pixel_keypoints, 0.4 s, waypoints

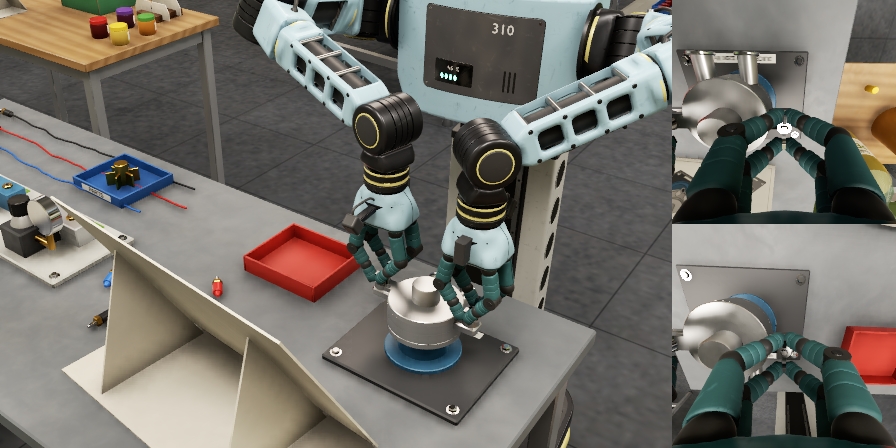R 67 61 1108, 1 85 53, -82 -29 49, 0, tips 19 -6 130, 19 7 131, -19 6 131, -19 -7 130. L 177 107 1035, 1 85 52, 80 31 -52, 0, tips 18 7 130, 19 -6 130, -19 -7 131, -19 6 131. Base. Camera 756, -1 -85 -52

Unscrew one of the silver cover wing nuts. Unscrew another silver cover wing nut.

R550432486557548488544539492t500496500i500504500m500504500r500496500 L648476492644603488630591492t500503500i500497500m500497500r500503500 B500500500
